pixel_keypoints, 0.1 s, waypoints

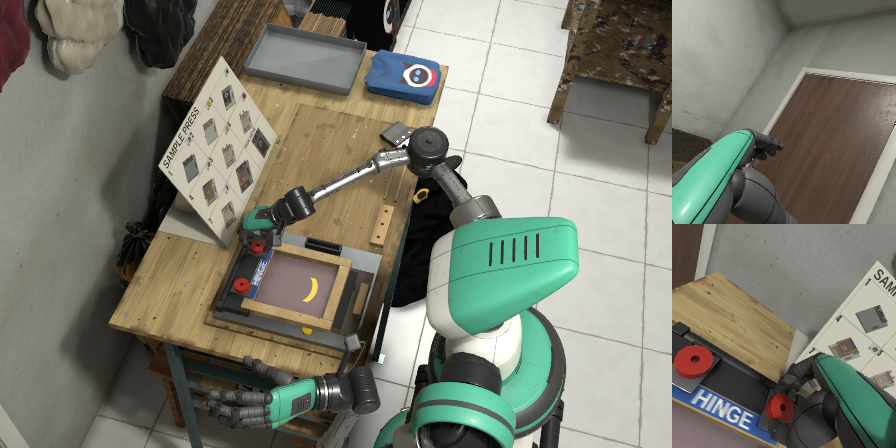R -194 54 1938, -5 62 78, -94 -29 18, 26, tips 14 25 124, 24 65 125, 7 67 125, -10 43 56, -22 42 51. L -170 257 1300, -92 -26 28, 36 -36 86, 96, tips 15 12 123, 21 -106 124, 4 -106 125, -13 -107 122, -28 -104 102. Base. Camera 1640, 4 -62 -78

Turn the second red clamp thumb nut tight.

R419485499425536498417525501t503524492i498487496m499486495r500500500l501499501 L462765500 B500500500
